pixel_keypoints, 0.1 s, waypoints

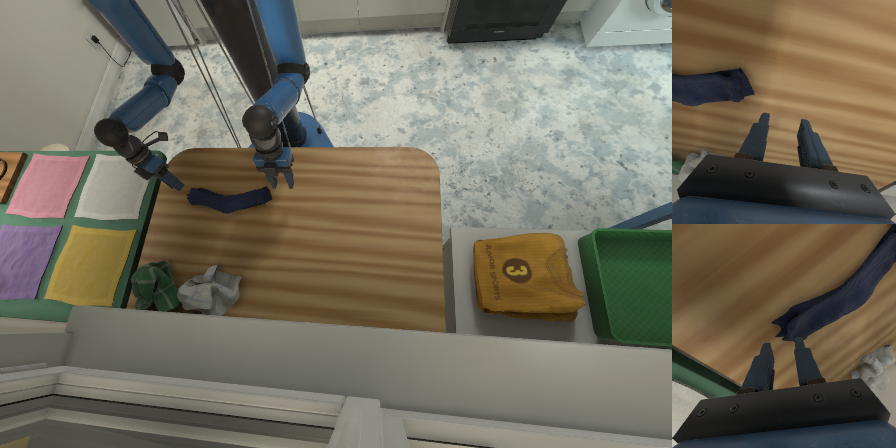R -526 -129 989, 36 53 77, 79 26 -55, 31. L -159 -123 899, 9 53 84, 99 4 -13, 41. Base. Camera 1028, -12 -32 -94

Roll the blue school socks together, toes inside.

R309402501336438501344442501 L435394501456438501436437501 B500500500
